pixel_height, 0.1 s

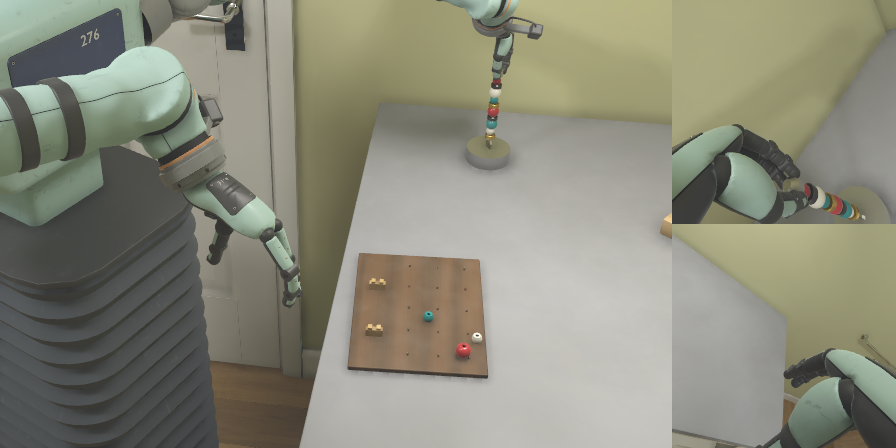R -81 567 681, 0 100 0, 84 0 -55, 81, tips 13 -10 103, 18 89 104, 3 90 105. L 284 693 1383, 0 100 1, -34 1 -94, 11, tips 13 -28 104, 20 -52 106, 5 -51 105. Base. Camera 875, 0 60 80, 100 0 0

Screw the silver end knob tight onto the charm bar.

R251272309500500500500 L497070180499544500489t500487496i499506498m500506497 B500500500
